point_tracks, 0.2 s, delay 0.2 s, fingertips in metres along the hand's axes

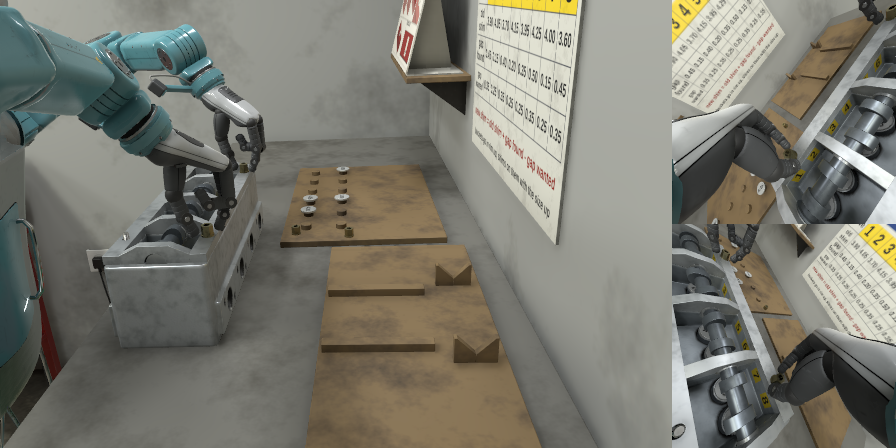R -172 0 767, 4 93 37, 85 -23 47, 10, tips 15 29 125, 15 65 126, 6 43 74. L -165 -107 1032, 4 92 38, -95 -8 29, 10, tips 16 -29 124, 15 -64 126, 7 -43 74. Base. Camera 430, -4 -93 -38
0: (192.9, 133.4, 0.722)
1: (194.1, 225.4, 0.760)
2: (215.8, 220.2, 0.774)
3 thumb: (0.015, 0.029, 0.125)
4 index: (0.015, 0.065, 0.126)
5 middle: (0.006, 0.043, 0.074)
10: (234.8, 94.8, 0.986)
11: (234.6, 162.4, 1.037)
12: (249.7, 163.2, 1.028)
13 thumb: (0.016, -0.029, 0.124)
14 index: (0.015, -0.064, 0.126)
15 middle: (0.007, -0.043, 0.074)
base: (0.000, 0.000, 0.000)

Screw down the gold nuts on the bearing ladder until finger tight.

0: (194.0, 133.9, 0.722)
1: (200.2, 227.5, 0.754)
2: (211.3, 219.0, 0.781)
4 index: (0.015, 0.064, 0.126)
5 middle: (0.006, 0.044, 0.073)
10: (235.2, 94.7, 0.987)
11: (234.5, 164.2, 1.026)
12: (250.3, 161.3, 1.039)
15 middle: (0.007, -0.043, 0.073)
